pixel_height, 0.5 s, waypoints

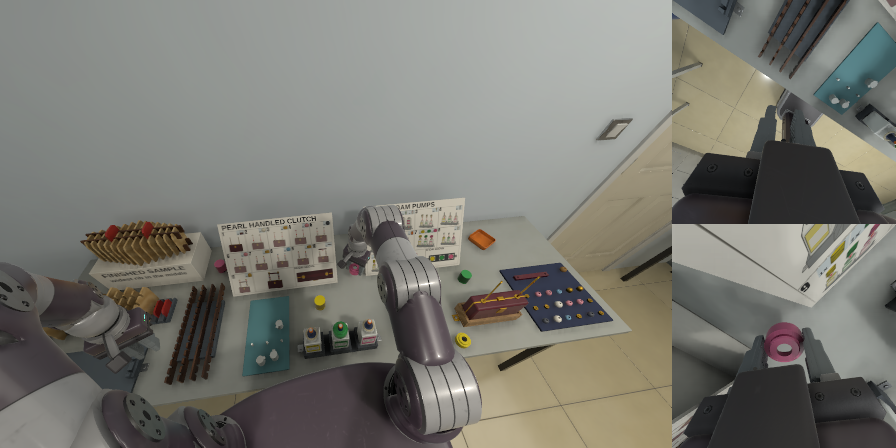R 78 853 558, 0 100 2, 86 1 -50, 46. L -438 612 184, 1 100 0, 85 0 53, 22. Base. Camera 912, 0 73 69, 100 0 0

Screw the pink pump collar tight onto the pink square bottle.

R365269113499388498490 L146347300500500500500 B501501500
